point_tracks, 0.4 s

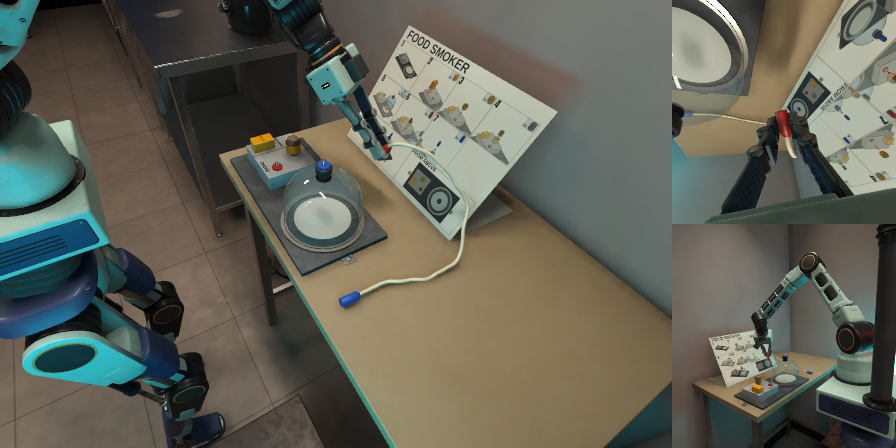R 85 -156 725, 53 75 40, 47 -65 60, 17. Base. Camera 586, 4 -67 -74
0: (346.6, 89.3, 0.676)
1: (374.2, 148.9, 0.714)
2: (381.7, 139.0, 0.736)
base: (0.000, 0.000, 0.000)

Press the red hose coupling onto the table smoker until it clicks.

0: (285.4, 85.8, 0.708)
1: (328.4, 132.8, 0.733)
2: (332.5, 127.5, 0.745)
